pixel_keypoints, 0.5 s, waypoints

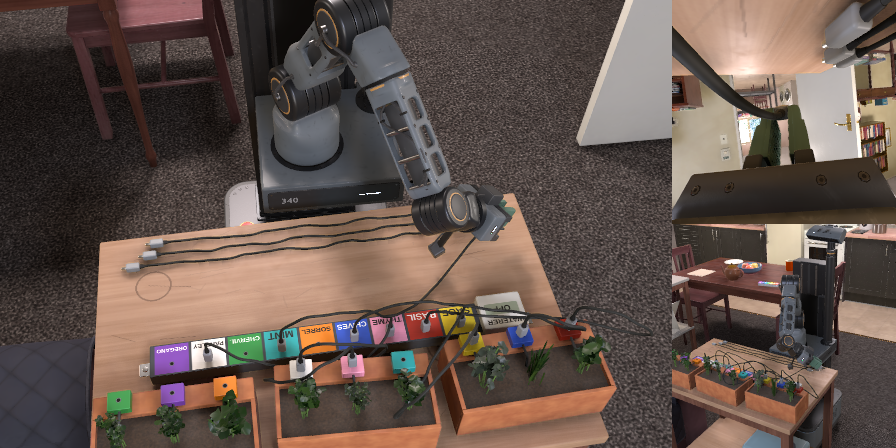R 297 -20 1353, 68 0 73, -57 -62 54, 12. Base. Camera 1886, 0 -61 -79

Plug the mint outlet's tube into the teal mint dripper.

R621422377649465399638461395 B500500500
